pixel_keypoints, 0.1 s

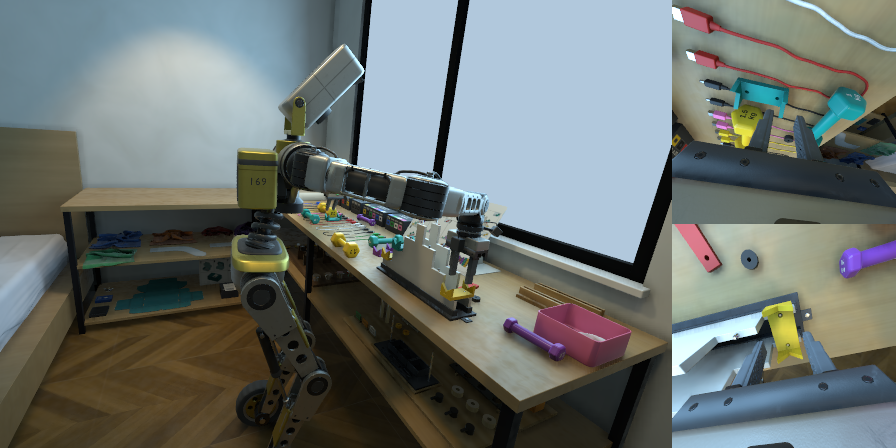R 354 146 949, -8 96 25, 41 26 -87, 52. L -31 -90 1862, -28 77 58, -86 6 -50, 29. Base. Camera 471, 8 -96 -25

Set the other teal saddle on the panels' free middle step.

R630515500 L498452505
